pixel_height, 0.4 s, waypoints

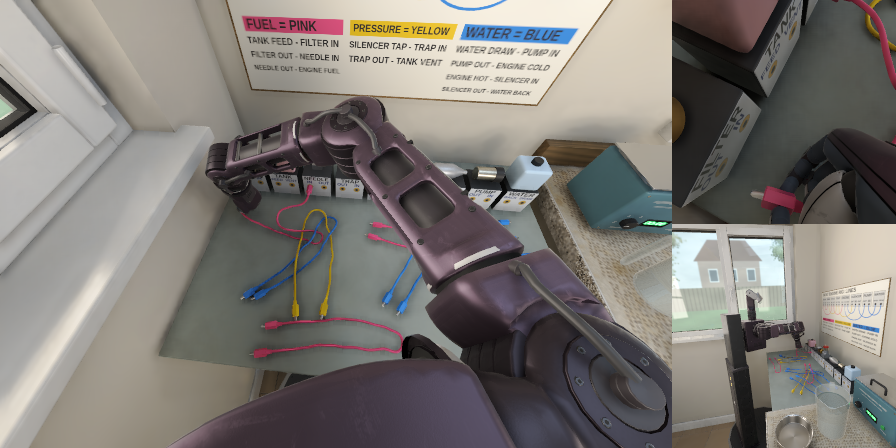R -257 493 418, -68 61 41, 64 77 -9, 2, tips 13 29 91, 15 49 92, 5 38 52, -8 37 46, -18 35 42. Base. Head -18 56. Camera 529, 0 83 56, 100 0 0

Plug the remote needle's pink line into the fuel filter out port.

R240194033491507501498t502512494i502489495m500500500r500500500l500500500
